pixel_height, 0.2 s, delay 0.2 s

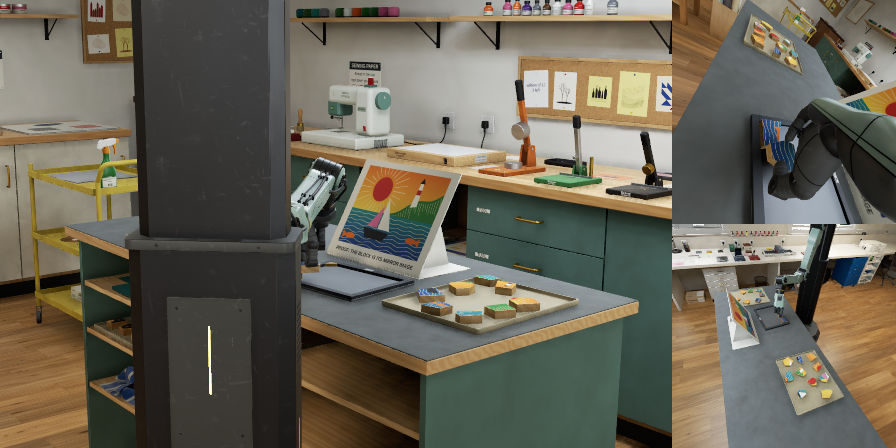R -67 553 2267, 0 100 -1, -22 1 98, 24, tips 21 27 129, 23 85 131, 8 54 78, -13 51 70. Base. Camera 599, 0 20 98, 100 0 0

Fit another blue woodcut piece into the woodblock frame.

R307267040499501503485t500504498i501495498m500500500r500500500
